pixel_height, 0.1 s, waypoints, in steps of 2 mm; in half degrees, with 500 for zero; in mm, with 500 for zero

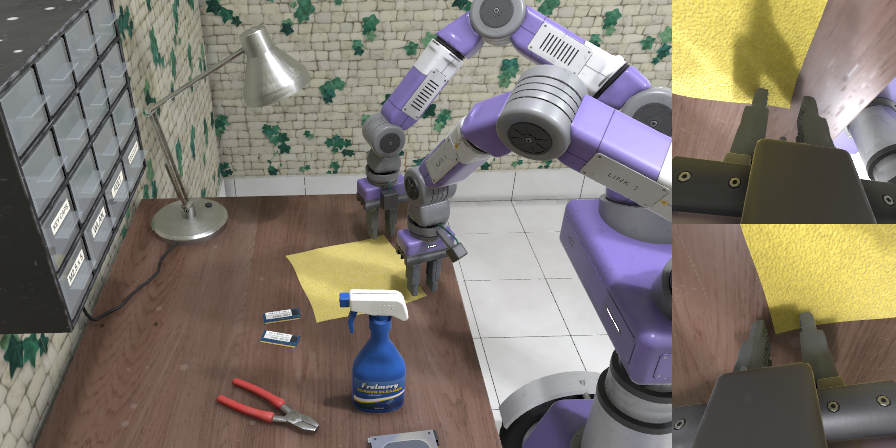R 82 803 1157, 0 100 0, -94 0 -35, 29. L 148 803 971, -1 100 0, 94 1 33, 29. Camera 1558, -1 56 83, 100 2 0

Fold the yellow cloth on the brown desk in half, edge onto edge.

R380233372500500500500 L421288373500499500500
